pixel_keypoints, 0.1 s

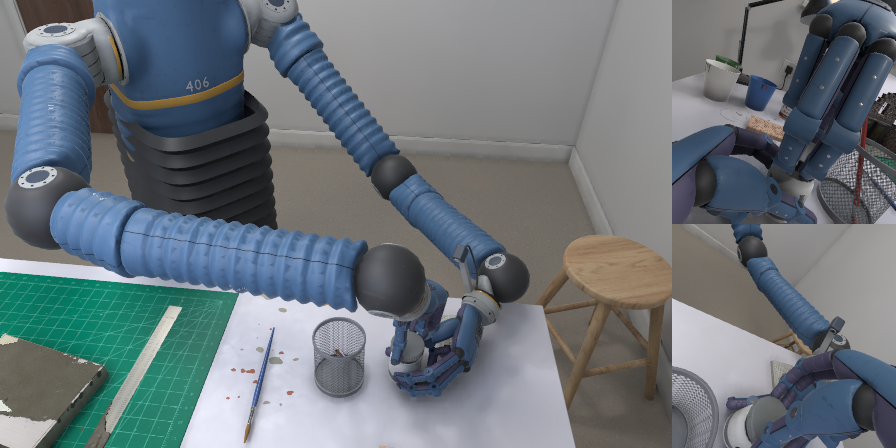R 110 182 833, 0 80 60, 61 -48 63, 49, tips 15 9 144, 24 73 142, 6 73 142, -9 36 58. L 103 221 879, -92 38 14, -13 -60 79, 42, tips 14 -20 147, 24 -75 143, 6 -79 143, -10 -36 58. Camera 735, -1 -79 -61

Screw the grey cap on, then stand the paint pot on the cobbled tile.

R577598509560698514578666503t500509502i499496499m500495499r500500500 L632664500559685494565720507t503463495i497523493m500526491r500500500
